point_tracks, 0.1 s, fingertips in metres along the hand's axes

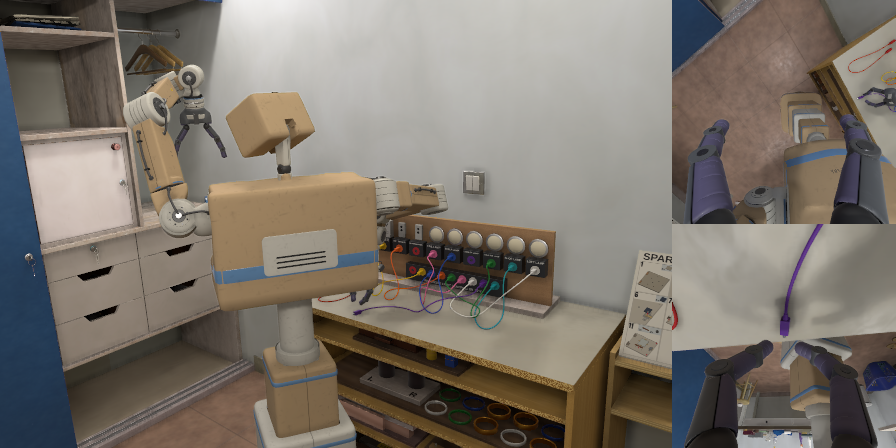R 76 263 1836, -25 97 -1, 63 15 -76, 25, tips 0 -21 146, 0 20 146. L -422 -212 1629, 1 93 38, 95 -12 28, 126, tips 0 75 146, 0 -74 147. Base. Camera 741, -5 -97 -23
0: (365.5, 264.9, 1.837)
1: (352.7, 296.6, 1.853)
2: (361.1, 300.0, 1.819)
3 thumb: (0.000, -0.021, 0.146)
4 index: (0.000, 0.020, 0.146)
10: (194.5, 115.5, 1.584)
11: (222.4, 152.5, 1.649)
12: (174.0, 156.3, 1.609)
13 thumb: (0.000, 0.075, 0.146)
14 index: (0.000, -0.074, 0.147)
base: (0.000, 0.000, 0.000)

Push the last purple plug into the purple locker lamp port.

0: (365.5, 265.5, 1.838)
1: (352.7, 297.1, 1.854)
2: (361.1, 300.5, 1.820)
10: (194.4, 115.5, 1.585)
11: (222.4, 152.5, 1.650)
12: (174.0, 156.4, 1.609)
